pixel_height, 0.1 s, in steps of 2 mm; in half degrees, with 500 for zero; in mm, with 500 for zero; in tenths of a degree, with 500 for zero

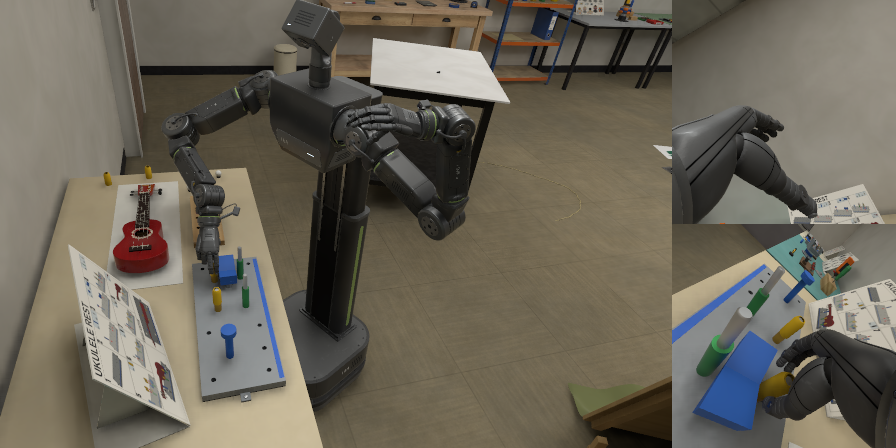R -271 937 1055, 0 100 -2, 14 -2 -99, 38, tips 13 14 104, 20 65 106, 6 64 105, -8 34 55, -18 33 48. L 92 412 916, -85 53 3, 49 75 46, 81, tips 13 10 103, 18 -89 104, 3 -90 105, -11 -90 102, -24 -88 86. Base. Camera 1844, 5 58 81, 100 -9 0

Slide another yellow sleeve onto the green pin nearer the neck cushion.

R213263456500500500501t500500500i500499500m500500500r500500500l500500500 B500500500
